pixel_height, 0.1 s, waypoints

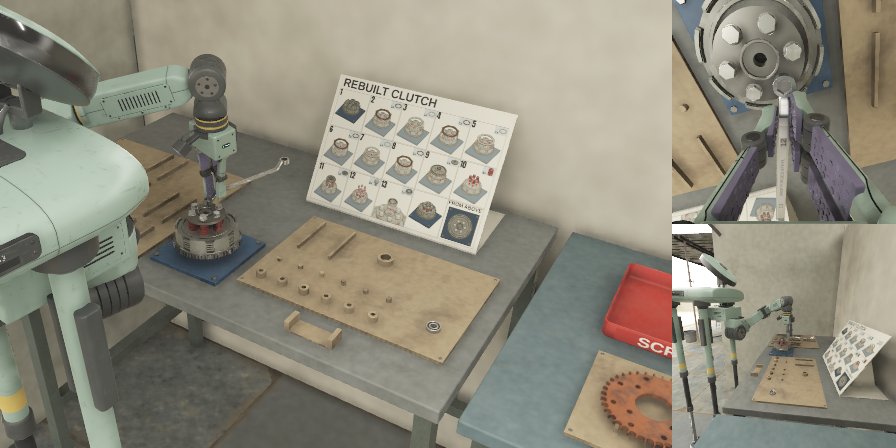R -221 732 1297, 0 99 10, -69 -8 72, 10. Base. Camera 856, 1 53 85, 100 -3 0

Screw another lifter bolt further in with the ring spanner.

R217184131499509500490 B500500501
